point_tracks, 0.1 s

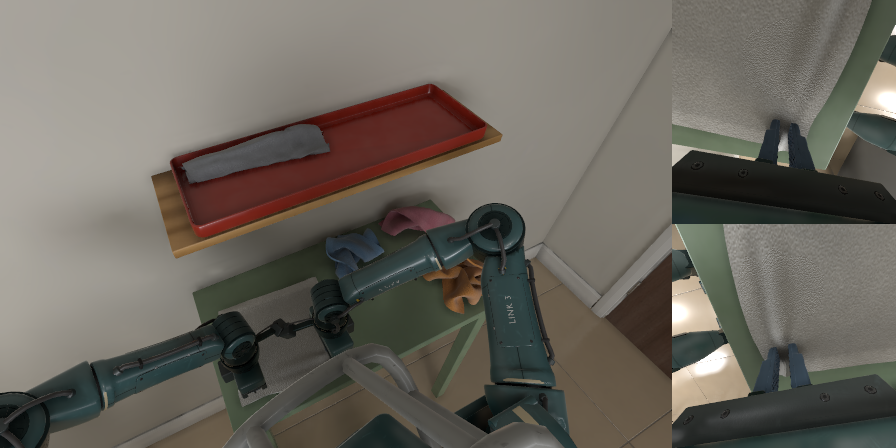R -9 276 854, 1 67 74, -45 -66 60, 14. L -172 325 812, 1 67 74, 44 67 -60, 14. Base. Camera 836, -1 -67 -75
0: (329.7, 323.3, 0.764)
1: (334.3, 356.6, 0.843)
2: (327.4, 343.0, 0.864)
10: (241.2, 355.9, 0.722)
11: (254.6, 387.5, 0.801)
12: (249.5, 372.8, 0.822)
base: (0.000, 0.000, 0.000)

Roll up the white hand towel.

0: (329.9, 323.8, 0.768)
1: (334.4, 356.3, 0.848)
2: (328.2, 344.2, 0.866)
10: (241.1, 357.2, 0.725)
11: (254.1, 387.7, 0.805)
12: (249.7, 374.8, 0.823)
